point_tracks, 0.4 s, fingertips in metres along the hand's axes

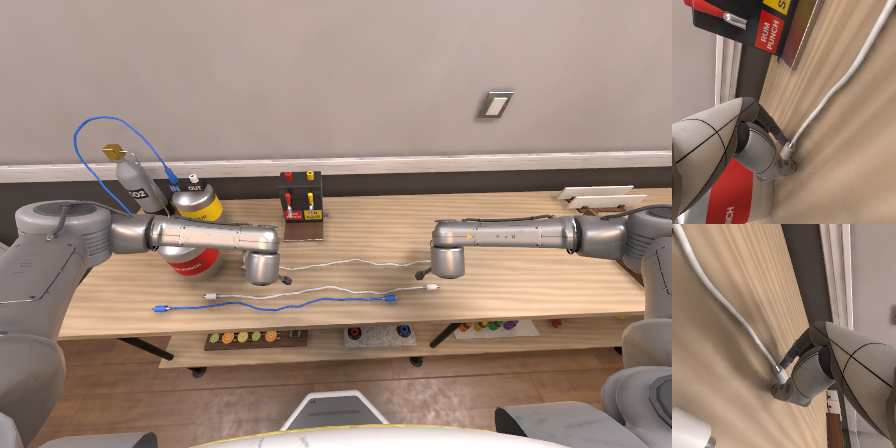R 380 122 771, 57 51 64, -4 -77 64, 15, tips 15 28 134, 17 72 135, 7 47 80, -11 43 71. L -289 142 752, -58 54 61, 4 76 -64, 14, tips 15 -29 135, 16 -71 136, 7 -47 80, -11 -43 71. Base. Camera 664, 0 -68 -73
0: (435.4, 242.6, 0.694)
1: (447.2, 263.0, 0.759)
2: (443.6, 254.2, 0.782)
3 thumb: (0.015, 0.028, 0.134)
4 index: (0.017, 0.072, 0.135)
5 middle: (0.007, 0.047, 0.080)
6 ring: (-0.011, 0.043, 0.071)
10: (262.7, 248.3, 0.680)
11: (248.0, 269.9, 0.741)
12: (250.1, 260.8, 0.763)
13 thumb: (0.015, -0.029, 0.135)
14 index: (0.016, -0.071, 0.136)
15 middle: (0.007, -0.047, 0.080)
16 ring: (-0.011, -0.043, 0.071)
base: (0.000, 0.000, 0.000)

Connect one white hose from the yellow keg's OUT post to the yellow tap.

0: (435.2, 243.3, 0.696)
1: (445.9, 261.5, 0.767)
2: (443.9, 256.5, 0.780)
3 thumb: (0.016, 0.035, 0.134)
4 index: (0.017, 0.067, 0.135)
10: (262.8, 249.2, 0.683)
11: (248.7, 268.6, 0.750)
12: (249.9, 263.3, 0.762)
13 thumb: (0.016, -0.035, 0.135)
14 index: (0.017, -0.062, 0.136)
